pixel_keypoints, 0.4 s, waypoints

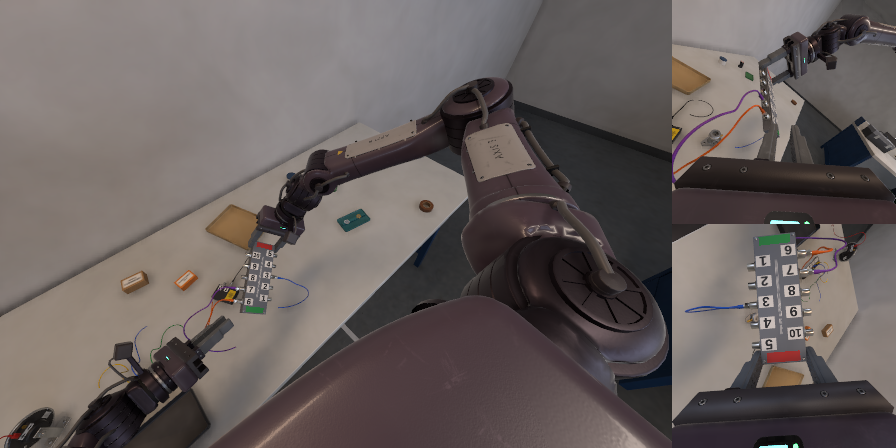R -194 57 686, -59 61 53, -78 -27 -56, 60. L -243 217 548, 56 -49 66, 76 -1 -65, 18. Camera 846, 0 -63 -78

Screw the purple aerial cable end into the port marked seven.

R473513551451557511434531548 L335720500392645496389649503
